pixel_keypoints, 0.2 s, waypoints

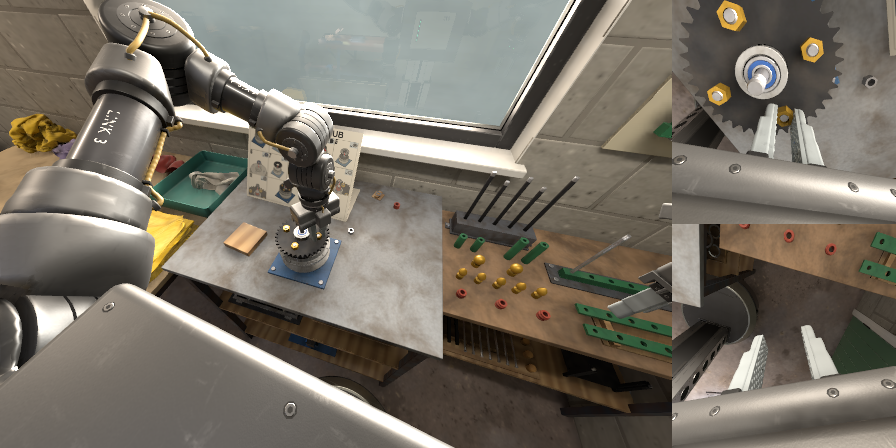R 477 132 358, 0 66 75, 98 -14 12, 39. L -48 28 606, 0 66 75, 83 -43 37, 16. Base. Head 22 49. Camera 608, 0 -66 -75

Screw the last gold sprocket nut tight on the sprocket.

R878565501780627500810617501 L478466500485515488478514512 B500500499
